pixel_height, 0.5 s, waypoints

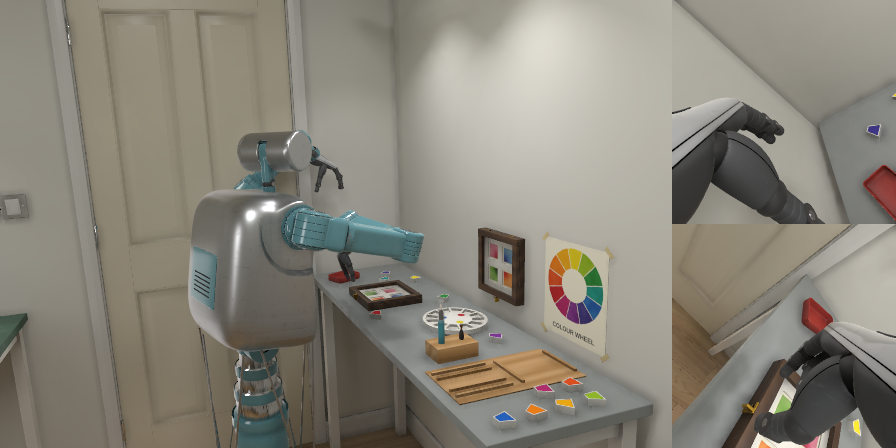R 21 526 1803, 21 98 -8, -26 13 96, 31, tips 15 16 124, 15 79 125, 6 44 72. L -40 248 2135, 0 100 0, -82 0 -57, 96, tips 15 12 123, 21 -106 124, 4 -106 125. Base. Camera 622, -1 18 98, 100 5 0

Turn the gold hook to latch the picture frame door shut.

R350268122515505509501t500499500i500500500m500500502 L328187373500500500500 B500500500
